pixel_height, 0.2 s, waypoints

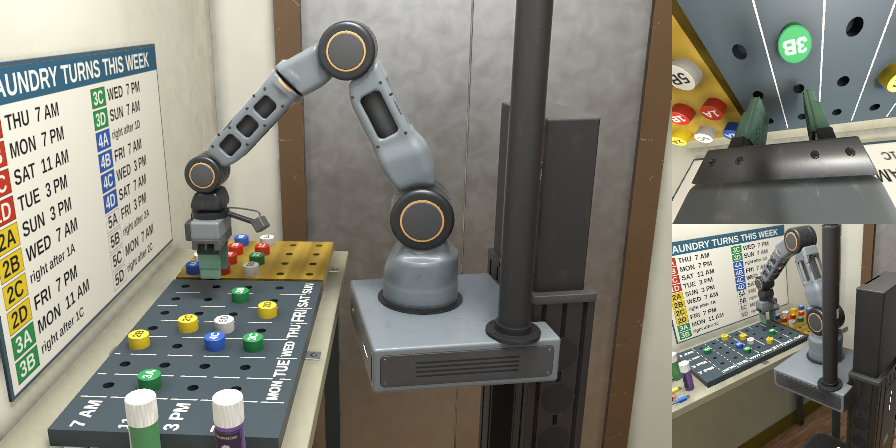R -241 460 1222, 0 100 -1, -9 -1 -100, 45. Base. Camera 540, 0 29 96, 100 2 0

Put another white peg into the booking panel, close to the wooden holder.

R238253078500500500500 B500500500
